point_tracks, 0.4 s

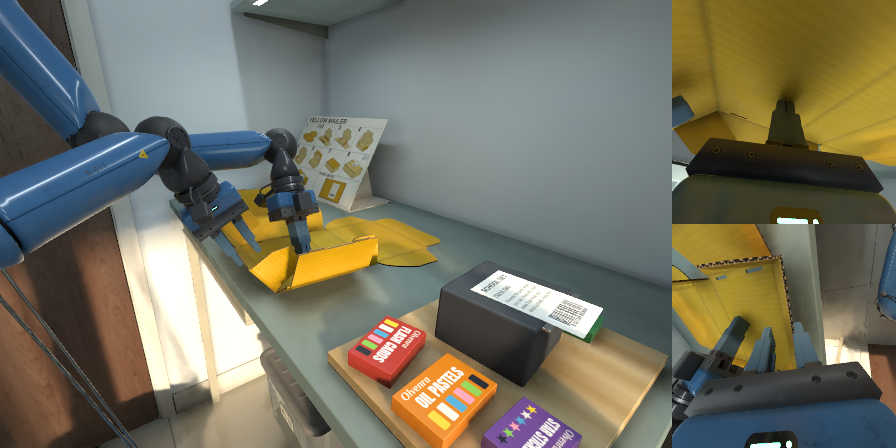R -165 50 591, 40 75 53, -76 59 -27, 28. L -66 57 661, 23 97 -5, 71 -14 69, 0. Base. Camera 298, 1 -94 -34
0: (204.5, 198.3, 0.528)
1: (255.4, 242.6, 0.597)
2: (233.3, 258.7, 0.584)
10: (289.3, 194.0, 0.667)
11: (306.3, 250.0, 0.668)
12: (298.5, 252.0, 0.654)
base: (0.000, 0.000, 0.000)

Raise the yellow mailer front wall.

0: (205.2, 202.6, 0.530)
1: (249.5, 250.8, 0.596)
2: (240.3, 257.5, 0.591)
10: (289.5, 197.2, 0.669)
11: (306.2, 253.1, 0.672)
12: (296.8, 255.4, 0.655)
